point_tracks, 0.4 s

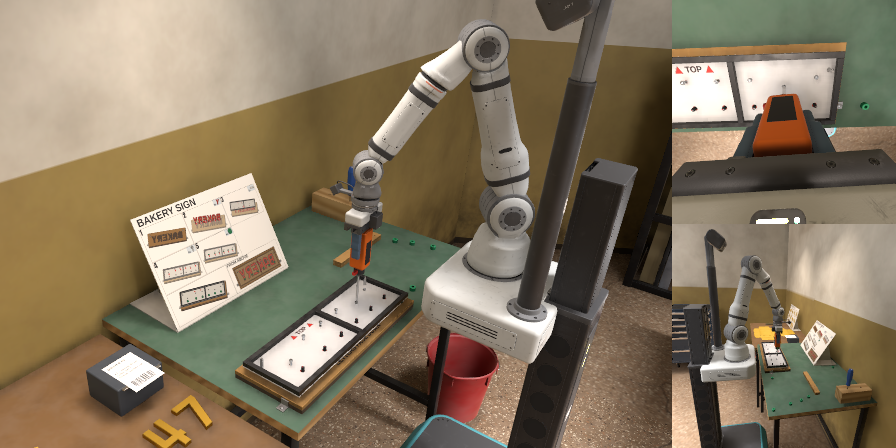R 63 66 1528, -6 89 45, 52 -36 78, 42. Base. Camera 1762, 6 -89 -45
0: (363.5, 206.3, 1.474)
1: (353.8, 253.9, 1.504)
2: (365.6, 244.3, 1.552)
base: (0.000, 0.000, 0.000)

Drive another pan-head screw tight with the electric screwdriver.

0: (363.4, 209.0, 1.477)
1: (354.6, 255.6, 1.511)
2: (364.5, 247.5, 1.551)
